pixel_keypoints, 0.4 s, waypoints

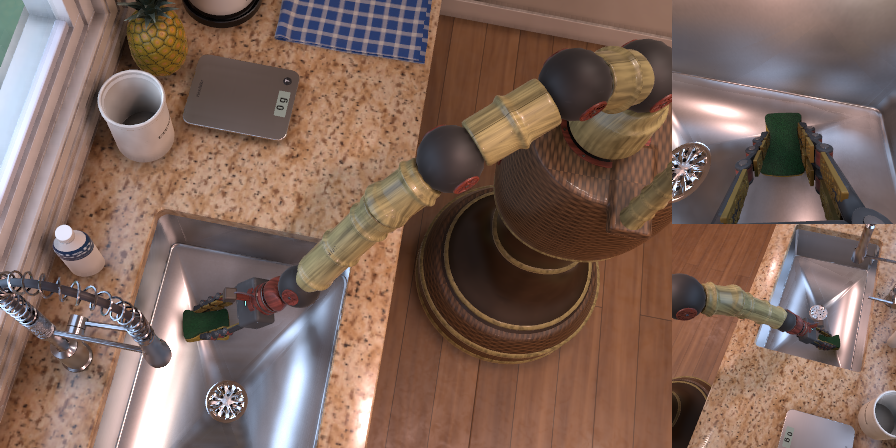R -271 206 1739, -73 31 61, -11 -93 35, 45. Camera 2450, 5 -36 -93

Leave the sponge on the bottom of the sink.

R409622501374678497371610504
